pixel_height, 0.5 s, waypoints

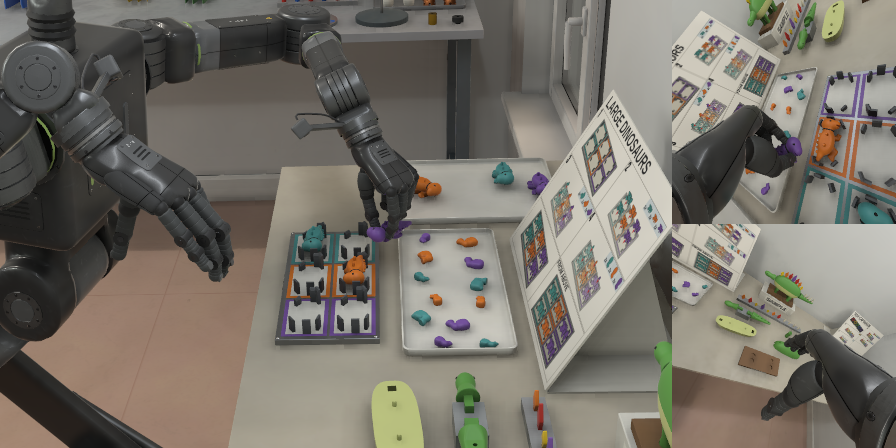R -193 514 946, 0 100 0, 97 0 -25, 96, tips 15 -12 123, 21 106 124, 4 106 125, -13 107 122, -28 104 102. L 45 745 1433, -1 100 1, -66 -1 75, 7, tips 16 -31 124, 16 -60 125, 7 -45 63, -11 -42 56, -22 -41 51. Base. Camera 827, -2 46 89, 100 4 0

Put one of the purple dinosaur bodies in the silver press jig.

R170255312500500500500 L359268083500427499493t501486496i502511496m500500500r500500500l500500500 B500499500
